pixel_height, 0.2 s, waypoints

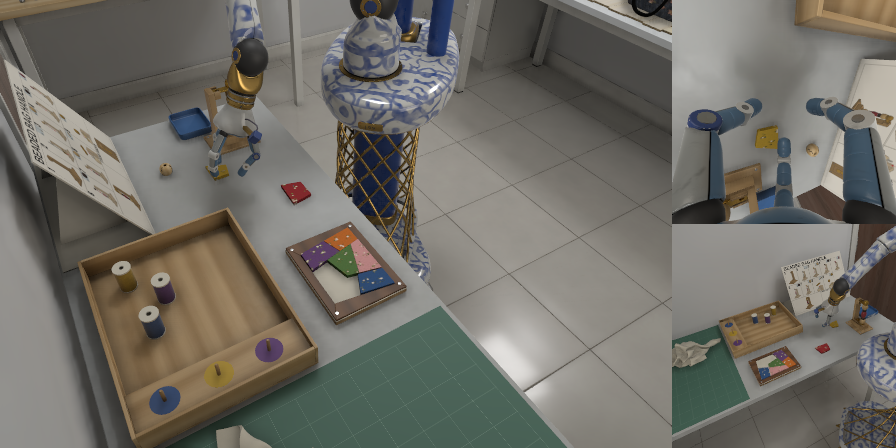R -249 736 938, -30 92 -26, -95 -31 -2, 58, tips 0 -37 147, 32 19 147, -32 19 146. Base. Camera 808, 0 70 71, 100 0 0

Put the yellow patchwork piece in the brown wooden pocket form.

R217156073519504479499t500501500i499500500m500500500 B500500500
